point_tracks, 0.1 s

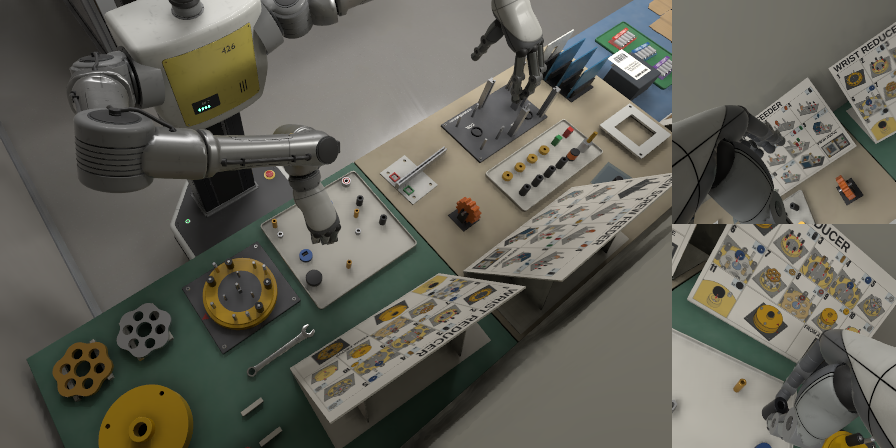R -24 24 1009, -3 47 88, 43 80 -41, 5, tips 16 35 134, 17 63 135, 7 48 68, -11 47 60. L 308 -287 865, -4 46 89, -60 -72 35, 104, tips 9 10 133, 25 -112 135, 7 -113 135, -11 -113 131. Base. Camera 1025, 4 -46 -88
0: (324.6, 207.1, 0.903)
1: (321.8, 229.4, 1.014)
2: (326.4, 238.4, 1.004)
3: (0.016, 0.035, 0.134)
4: (0.017, 0.063, 0.135)
5: (0.007, 0.048, 0.068)
6: (-0.011, 0.047, 0.060)
10: (520.7, 20.2, 0.759)
11: (472.5, 55.0, 0.887)
12: (519.0, 93.9, 0.844)
13: (0.009, 0.010, 0.133)
14: (0.025, -0.112, 0.135)
15: (0.007, -0.113, 0.135)
16: (-0.011, -0.113, 0.131)
base: (0.000, 0.000, 0.000)

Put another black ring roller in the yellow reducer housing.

0: (298.3, 213.7, 0.894)
1: (298.3, 236.1, 1.005)
2: (301.4, 243.7, 0.996)
3: (0.017, 0.047, 0.130)
4: (0.019, 0.050, 0.130)
10: (520.5, 20.0, 0.759)
11: (472.4, 54.9, 0.887)
12: (519.0, 93.8, 0.844)
